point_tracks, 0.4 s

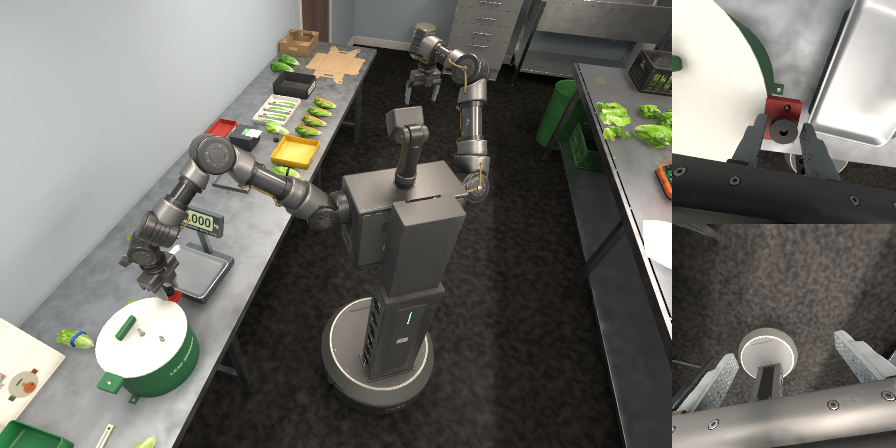R 355 -523 1577, -2 68 73, 97 -17 19, 110. L -503 200 1134, -2 68 73, 33 -69 65, 39. Base. Camera 1146, 2 -68 -73
0: (425.2, 70.1, 1.489)
1: (405.2, 99.9, 1.564)
2: (433.9, 96.5, 1.589)
10: (154.8, 265.6, 1.046)
11: (174.0, 281.7, 1.153)
12: (162.0, 297.3, 1.115)
base: (0.000, 0.000, 0.000)

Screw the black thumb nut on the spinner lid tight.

0: (425.2, 70.1, 1.489)
1: (405.2, 99.9, 1.564)
2: (433.9, 96.4, 1.589)
10: (154.8, 265.3, 1.046)
11: (164.8, 282.6, 1.150)
12: (171.1, 296.2, 1.117)
